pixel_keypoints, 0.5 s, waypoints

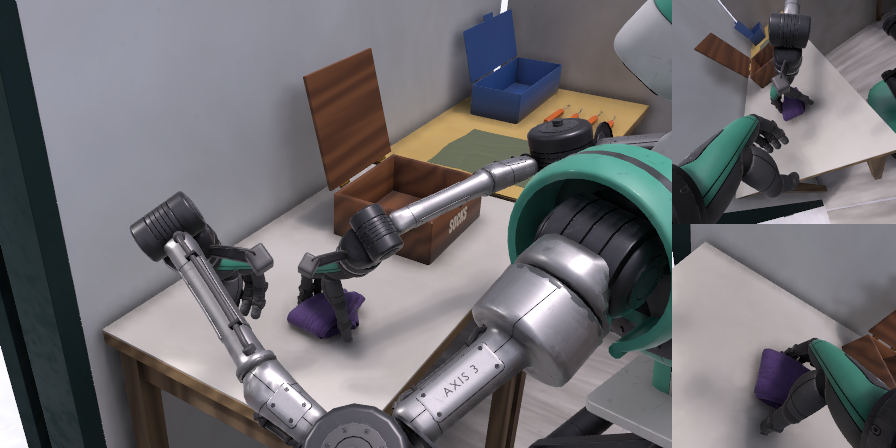R -18 147 1154, 0 88 48, -58 -39 71, 96, tips 15 -13 123, 21 104 125, 4 106 125, -13 107 121, -28 103 103. L -126 129 956, -1 87 49, -40 45 -80, 46, tips 15 -16 124, 21 -77 125, 4 -78 125, -12 -78 121, -28 -80 109. Base. Camera 1504, 1 -88 -48

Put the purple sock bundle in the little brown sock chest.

R487542501504659509472619494t500520501i500489500m500484500r500481500l500487506 L399528500392664502415624498t500501500i500499500l500500500 B500500500
